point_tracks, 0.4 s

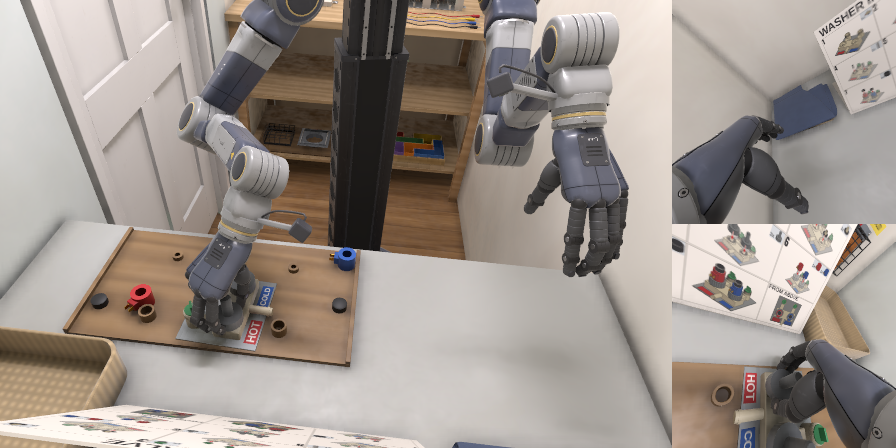R -173 145 740, -2 75 66, -59 52 -61, 38, tips 12 19 124, 25 72 125, 6 73 125, -10 43 56, -22 42 51. L 282 14 602, -5 75 65, -14 -65 74, 96, tips 15 12 123, 21 -106 124, 4 -106 125, -13 -107 122, -28 -104 102. Base. Camera 657, 4 -74 -67
0: (216.7, 261.6, 0.660)
1: (240.7, 301.8, 0.758)
2: (214.0, 325.3, 0.722)
3: (0.012, 0.019, 0.124)
4: (0.025, 0.072, 0.125)
5: (0.006, 0.073, 0.125)
6: (-0.010, 0.043, 0.056)
7: (-0.022, 0.042, 0.051)
10: (588.2, 155.8, 0.523)
11: (530.2, 206.0, 0.645)
12: (574.1, 265.8, 0.559)
13: (0.015, 0.012, 0.123)
14: (0.021, -0.106, 0.124)
15: (0.004, -0.106, 0.125)
16: (-0.013, -0.107, 0.122)
17: (-0.028, -0.104, 0.102)
base: (0.000, 0.000, 0.000)

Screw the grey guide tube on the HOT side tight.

0: (217.4, 262.0, 0.663)
1: (240.1, 307.1, 0.753)
2: (215.4, 319.1, 0.734)
3: (0.020, 0.033, 0.122)
4: (0.023, 0.064, 0.124)
5: (0.006, 0.066, 0.123)
6: (-0.010, 0.044, 0.055)
7: (-0.022, 0.041, 0.050)
10: (588.3, 155.5, 0.523)
11: (530.2, 205.8, 0.645)
12: (574.1, 265.6, 0.559)
